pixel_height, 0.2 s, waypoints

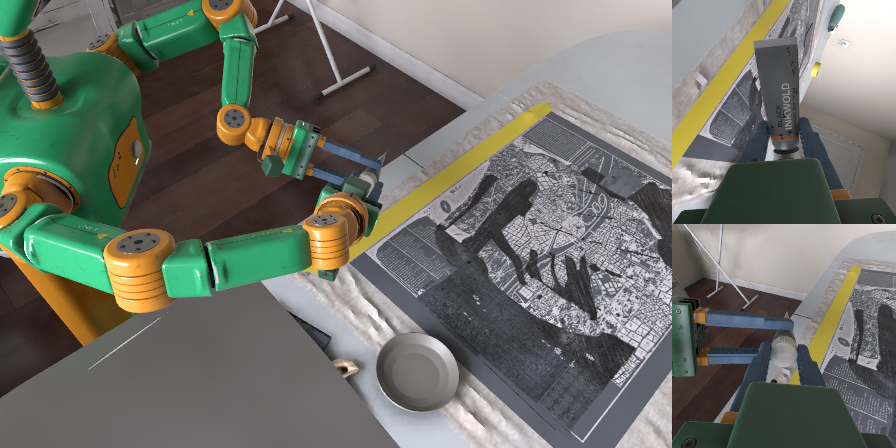R 54 589 556, 26 47 85, 92 16 -37, 29. L 61 605 591, 94 32 -15, 35 -87 34, 33. Camera 725, 1 78 63, 100 -1 0

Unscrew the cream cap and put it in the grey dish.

R365182138492483469499 L368174119502503506499
